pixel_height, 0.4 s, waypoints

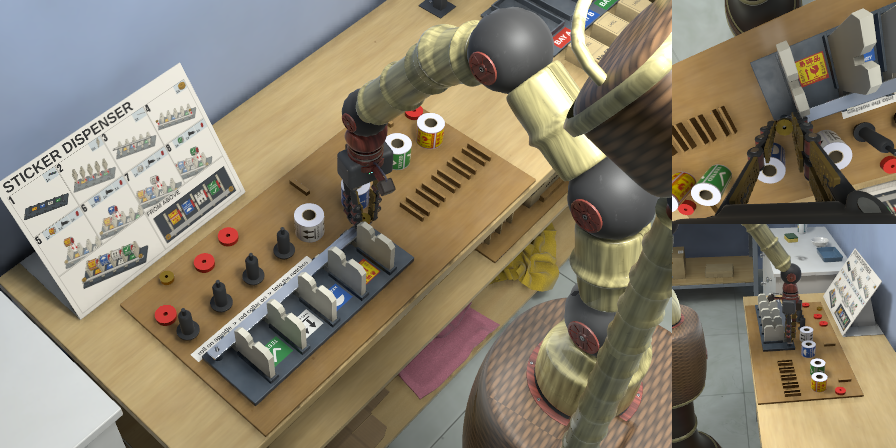R 46 1419 1133, 0 100 0, -88 0 -48, 26. Base. Camera 1492, 0 79 62, 100 1 0

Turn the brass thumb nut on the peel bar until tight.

R363214073501592500495 B500501500
